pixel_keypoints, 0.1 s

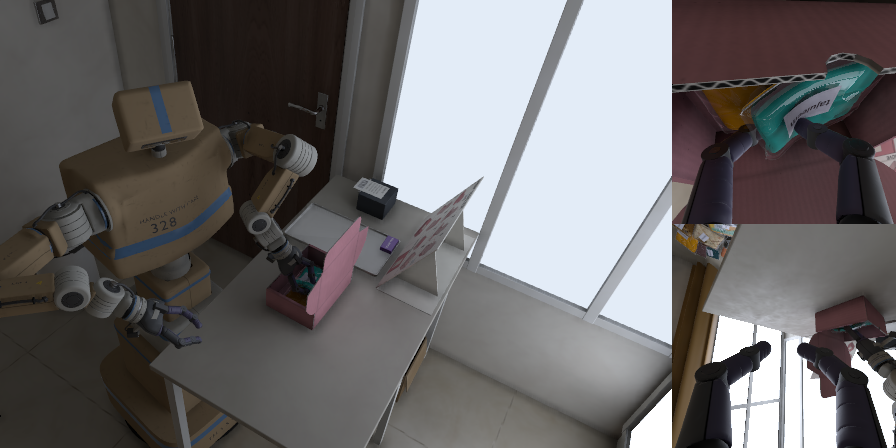R -338 261 1317, 71 43 56, -16 -68 72, 26, tips 0 -21 146, 0 21 146. L -80 188 1653, 48 71 52, 42 -70 58, 17, tips 0 18 143, 0 -15 143. Base. Camera 1297, 10 -74 -66

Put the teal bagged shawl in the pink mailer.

R316634500360669502360649498i500501500 L452551500475586498471595502t500497499i500503501
